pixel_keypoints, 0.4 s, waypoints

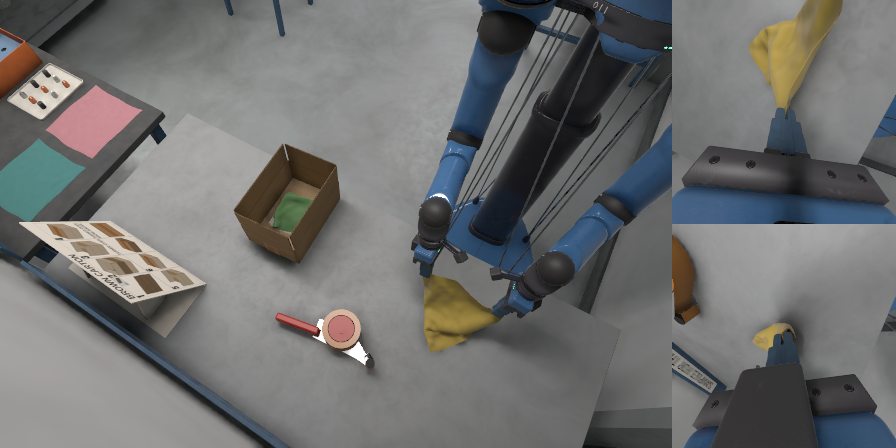R 248 131 1164, 5 70 71, 55 -61 56, 2. L 421 225 1094, -26 57 78, 46 -64 62, 2. Base. Camera 1239, -5 -43 -90

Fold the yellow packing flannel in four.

R595518465586571460588566457 L694589466664625458663632460 B500500500
